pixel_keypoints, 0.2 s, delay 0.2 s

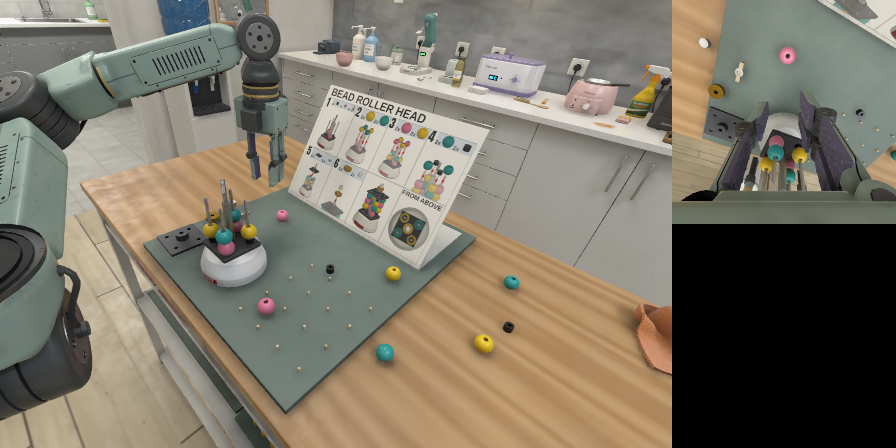R -144 -106 683, -6 82 56, 93 25 -26, 35. Base. Camera 470, 6 -82 -57

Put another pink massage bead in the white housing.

R440373600434444598451456583 B500500500
